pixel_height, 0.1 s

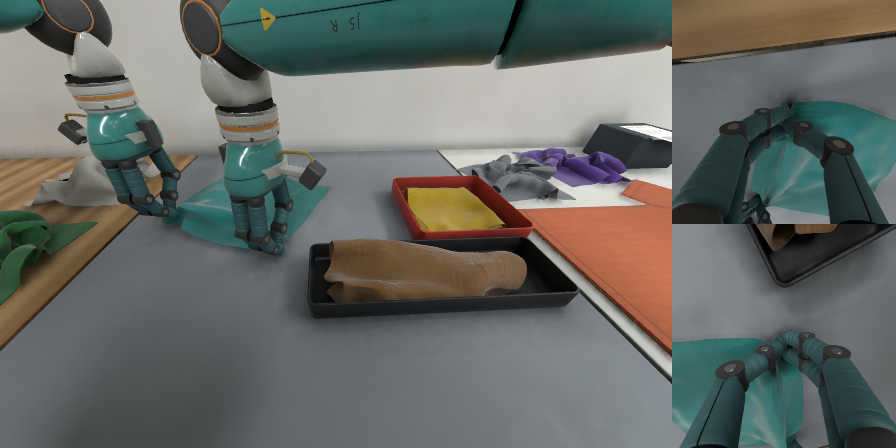R -89 230 257, -1 100 -1, -36 -1 -93, 0, tips 0 -7 146, 12 6 147, -12 6 147. L -275 216 321, 0 100 0, 11 0 99, 0, tips 0 7 146, 12 -4 147, -12 -5 147. Base. Head 0 38. Camera 248, 0 62 79, 100 0 0

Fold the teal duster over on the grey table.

R272233029500498499500t500518491i500488495m500486493 L160201043500502500501t500483491i500514493m500513493 B500500500
